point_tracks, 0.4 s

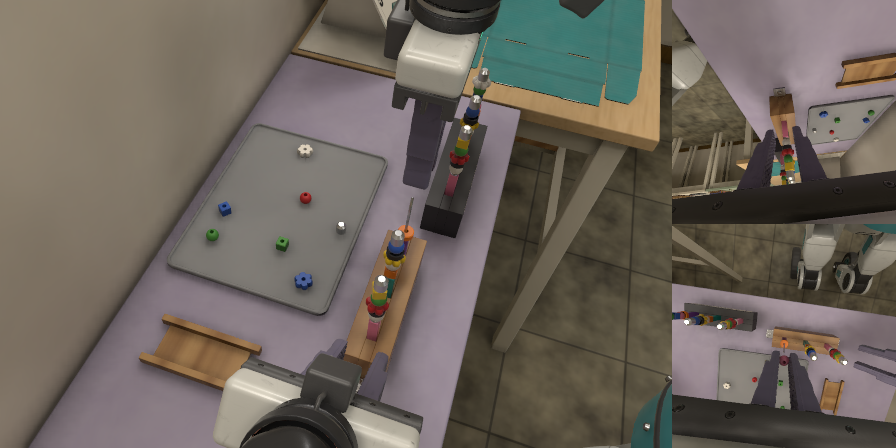R 81 -56 557, -3 61 80, -34 74 -58, 15. L 19 125 528, 22 -9 97, -94 -28 19, 28. Base. Camera 605, 3 -61 -79
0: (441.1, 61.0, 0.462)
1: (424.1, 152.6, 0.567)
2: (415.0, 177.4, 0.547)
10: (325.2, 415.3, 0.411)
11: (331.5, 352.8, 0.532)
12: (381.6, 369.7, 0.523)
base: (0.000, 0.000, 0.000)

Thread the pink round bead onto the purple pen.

0: (436.6, 75.0, 0.473)
1: (418.9, 167.4, 0.574)
2: (413.7, 181.6, 0.562)
10: (324.9, 415.3, 0.411)
11: (331.4, 352.8, 0.532)
12: (381.4, 369.7, 0.523)
